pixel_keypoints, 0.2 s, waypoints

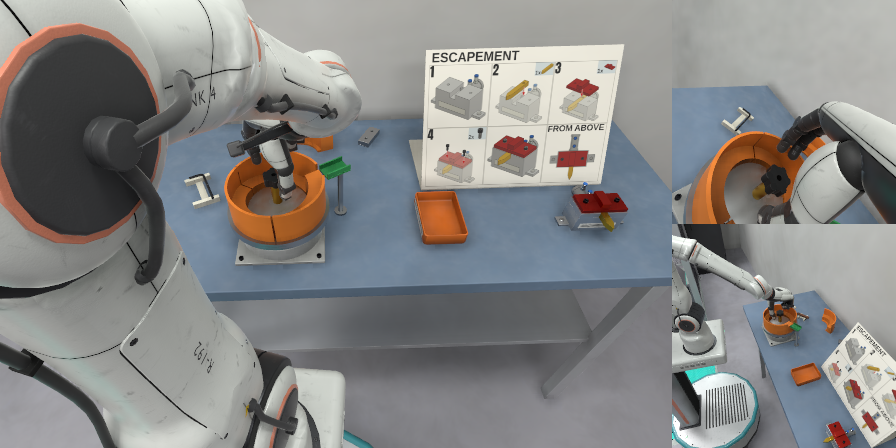R -117 -98 781, -5 58 82, -50 -72 48, 81, tips 22 14 177, 33 116 178, 9 117 178, -14 57 94, -31 55 84. Base. Camera 1538, -1 -67 -74

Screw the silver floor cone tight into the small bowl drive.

R430345506445448499429397504t500502500i500500500m500499500r500500500l500500500 B500500500
